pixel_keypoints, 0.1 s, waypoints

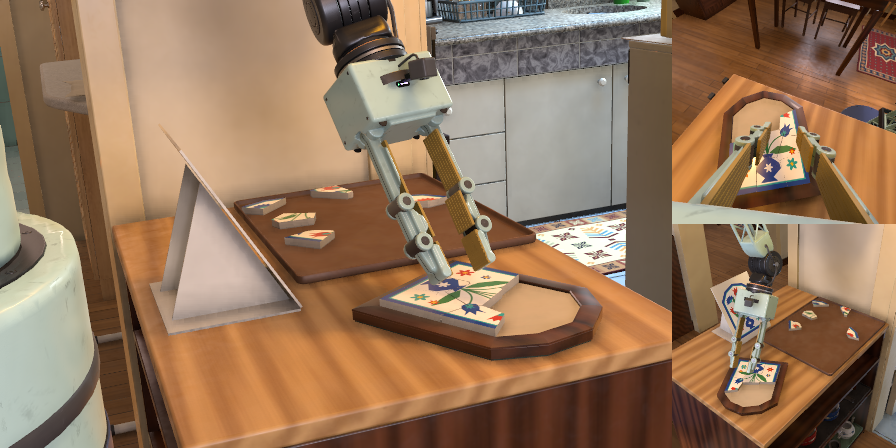R 137 34 1076, 38 90 -22, -84 23 -50, 51. Camera 439, -7 -95 -29

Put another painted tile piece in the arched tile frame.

R566357572607491566547500593
